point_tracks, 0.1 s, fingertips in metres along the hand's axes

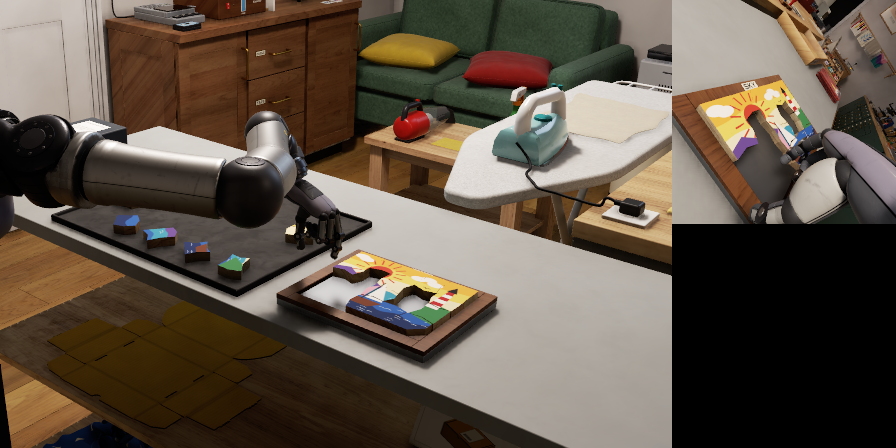R -29 38 1454, -5 93 36, 85 23 -48, 33, tips 12 8 105, 13 71 105, 6 36 62, -9 34 55. Base. Camera 1522, 3 -92 -39
0: (319.9, 176.0, 1.411)
1: (303.2, 242.8, 1.467)
2: (330.7, 250.6, 1.441)
3 thumb: (0.012, 0.008, 0.105)
4 index: (0.013, 0.071, 0.105)
5 middle: (0.006, 0.036, 0.062)
6 ring: (-0.009, 0.034, 0.055)
base: (0.000, 0.000, 0.000)

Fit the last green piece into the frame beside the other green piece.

0: (284.4, 171.5, 1.444)
1: (265.2, 239.2, 1.488)
2: (292.6, 246.1, 1.466)
